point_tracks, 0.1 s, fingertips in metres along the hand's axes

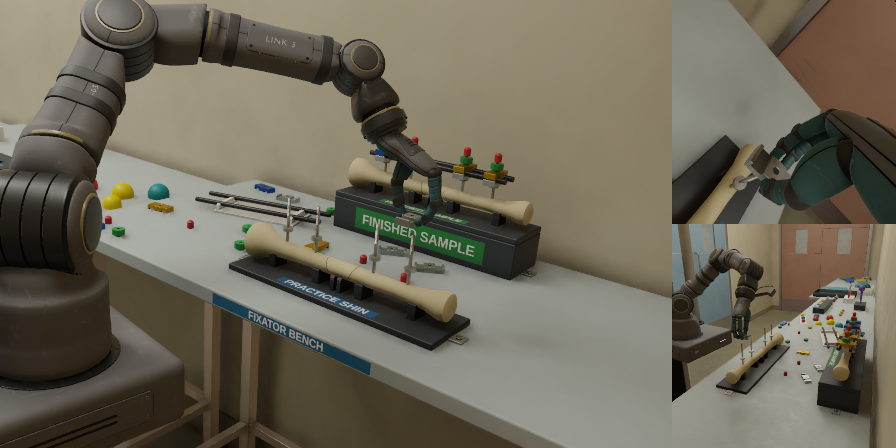R 107 -13 922, -8 95 31, 80 25 -55, 18, tips 13 23 104, 20 54 105, 5 54 105. Base. Camera 423, 7 -95 -31
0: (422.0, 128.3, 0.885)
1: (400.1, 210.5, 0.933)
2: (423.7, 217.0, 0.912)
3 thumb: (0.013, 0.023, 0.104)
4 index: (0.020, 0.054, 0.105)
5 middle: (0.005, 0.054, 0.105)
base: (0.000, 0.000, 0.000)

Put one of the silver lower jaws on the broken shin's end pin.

0: (424.7, 135.1, 0.884)
1: (407.5, 218.2, 0.928)
2: (421.8, 222.3, 0.915)
3 thumb: (0.014, 0.033, 0.101)
4 index: (0.019, 0.050, 0.104)
5 middle: (0.005, 0.049, 0.103)
